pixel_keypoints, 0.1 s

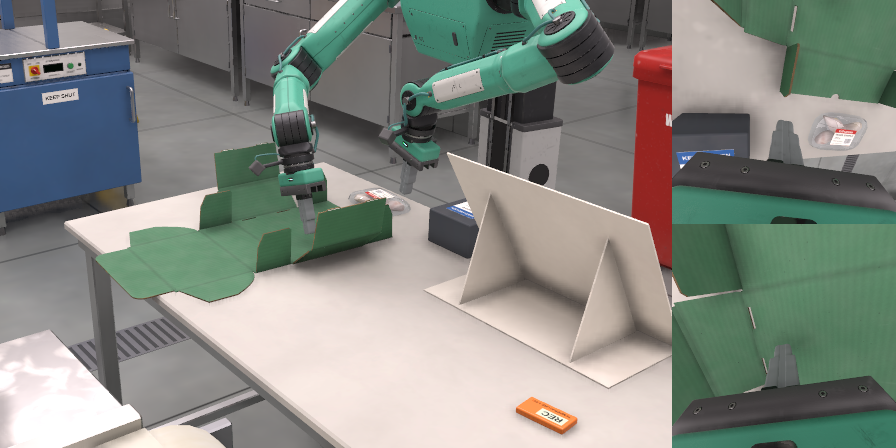R -55 8 1880, 17 98 9, -53 1 85, 0. L 147 -77 1893, -13 83 54, -53 -51 67, 0. Base. Camera 759, 1 -93 -38

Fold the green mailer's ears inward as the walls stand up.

R463422501 L577372501
